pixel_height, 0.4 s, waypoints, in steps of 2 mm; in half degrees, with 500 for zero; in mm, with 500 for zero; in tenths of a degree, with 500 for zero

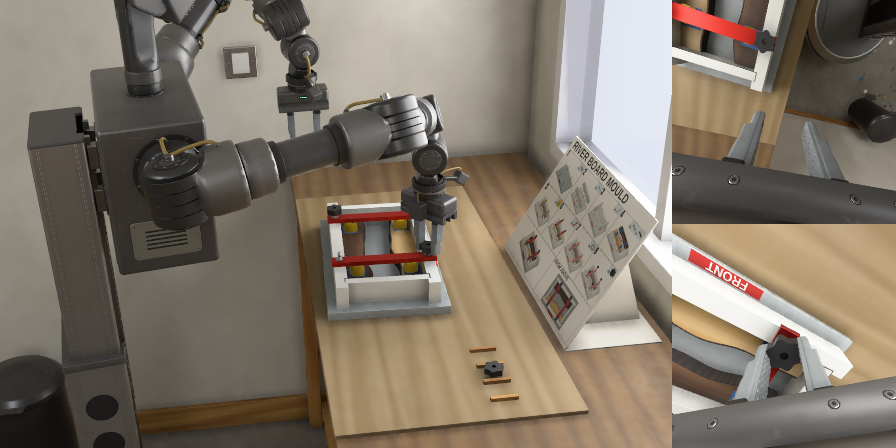R 158 913 1682, 0 100 0, 73 0 -69, 30. L -98 767 1939, 0 100 0, -99 0 -12, 42. Base. Camera 1904, -2 45 89, 100 4 0

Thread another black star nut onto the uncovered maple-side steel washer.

R427246494500613500470 L304138568 B500500500
